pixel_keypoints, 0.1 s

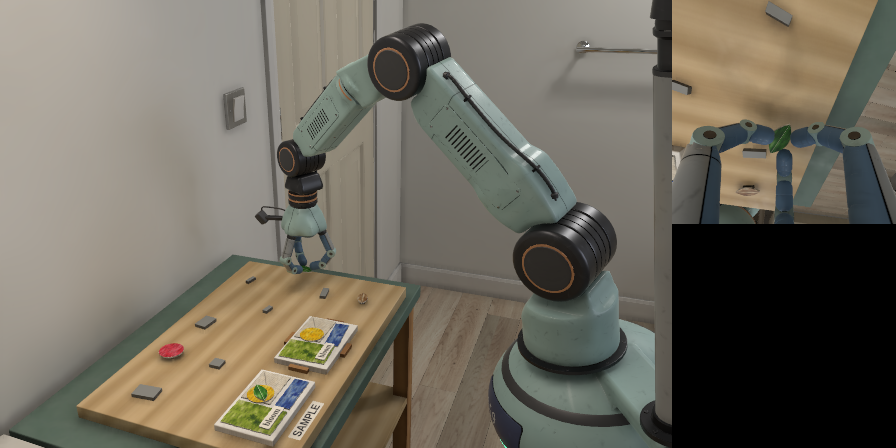R -65 96 1391, 1 92 39, 63 -31 71, 20, tips 0 -20 133, 14 9 132, -15 9 132. Base. Camera 683, -3 -92 -39

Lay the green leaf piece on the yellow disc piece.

R468499464465582469475576460t500504498i497497499m502498499 B500500500
